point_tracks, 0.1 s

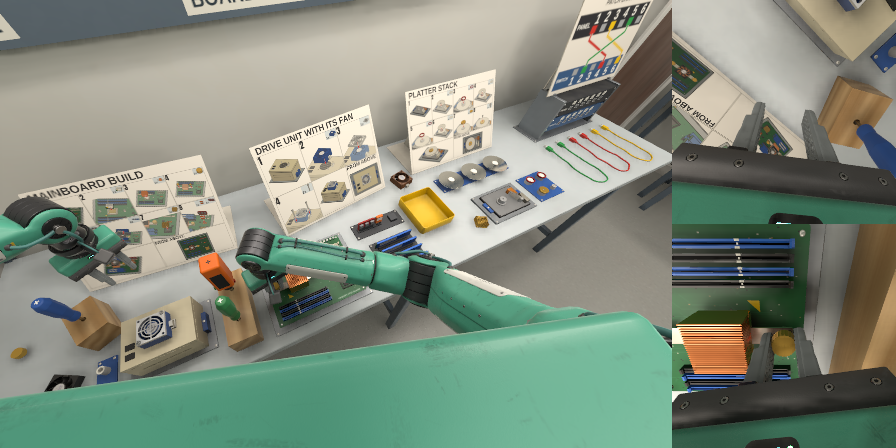R -170 175 722, 0 58 81, -81 47 -34, 22. L -524 117 630, -1 59 81, -56 66 -49, 42. Base. Camera 1580, 0 -59 -81
0: (264.6, 266.7, 0.624)
1: (280.7, 281.8, 0.729)
2: (267.0, 290.2, 0.715)
10: (80.5, 245.3, 0.533)
11: (106.4, 281.0, 0.615)
12: (131.2, 261.8, 0.645)
base: (0.000, 0.000, 0.000)

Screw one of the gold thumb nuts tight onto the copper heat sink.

0: (264.6, 266.6, 0.621)
1: (277.3, 285.3, 0.720)
2: (270.0, 286.6, 0.717)
10: (80.5, 245.5, 0.533)
11: (106.4, 281.1, 0.615)
12: (131.2, 262.0, 0.645)
